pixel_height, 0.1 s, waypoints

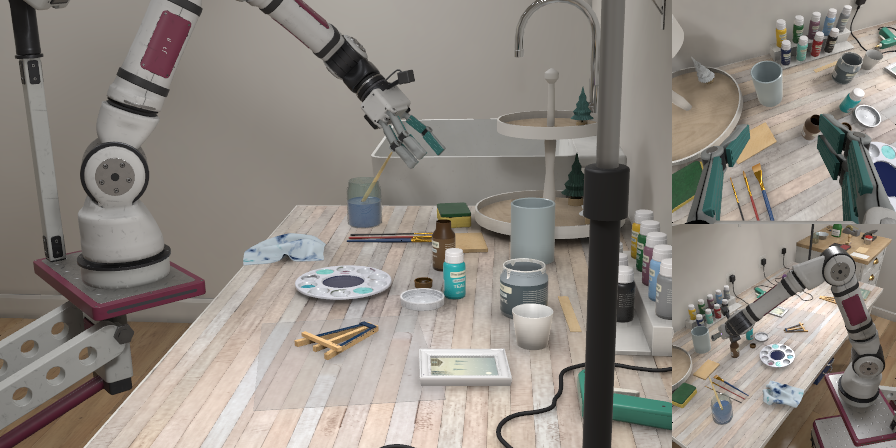R 156 331 1676, 59 70 -40, -56 0 -83, 79. Camera 532, -1 27 96, 100 4 0

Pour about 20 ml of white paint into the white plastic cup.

R432154198498499497501
